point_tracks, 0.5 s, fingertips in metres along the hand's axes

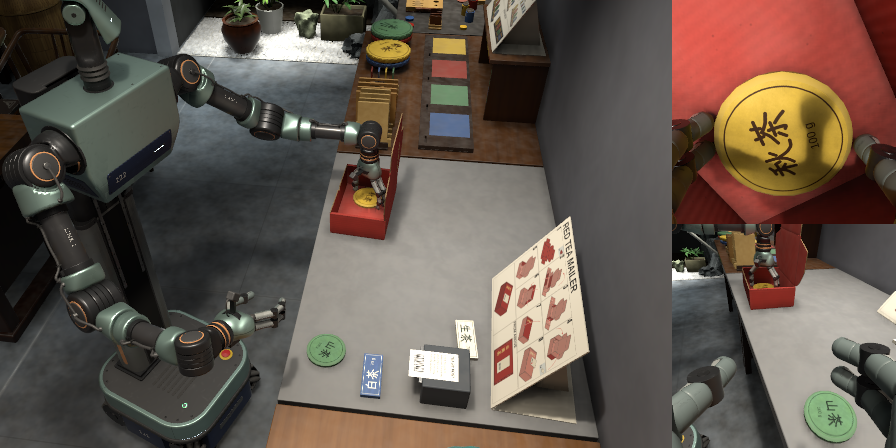R -161 176 1345, 49 -32 81, 87 22 -44, 69, tips 0 -44 146, 12 42 147, -12 42 146. L 106 -94 1956, 1 75 67, -67 -49 56, 102, tips 0 61 146, 12 -59 147, -12 -59 147. Base. Camera 2054, -1 -75 -67
0: (230.4, 325.0, 1.248)
1: (247.8, 295.4, 1.365)
2: (280.2, 306.3, 1.326)
3 thumb: (0.000, -0.044, 0.146)
4 index: (0.012, 0.042, 0.147)
5 middle: (-0.012, 0.042, 0.146)
10: (368.1, 165.0, 1.876)
11: (354.4, 186.1, 1.990)
12: (380.5, 203.2, 1.922)
13 thumb: (0.000, 0.061, 0.146)
14 index: (0.012, -0.059, 0.147)
15 middle: (-0.012, -0.059, 0.147)
base: (0.000, 0.000, 0.000)

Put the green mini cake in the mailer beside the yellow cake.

0: (230.5, 325.1, 1.248)
1: (247.8, 295.4, 1.365)
2: (280.2, 306.3, 1.326)
5 middle: (-0.012, 0.043, 0.146)
10: (368.3, 153.7, 1.847)
11: (354.3, 175.7, 1.961)
12: (381.0, 192.9, 1.892)
13 thumb: (0.000, 0.061, 0.145)
14 index: (0.012, -0.060, 0.146)
15 middle: (-0.012, -0.060, 0.146)
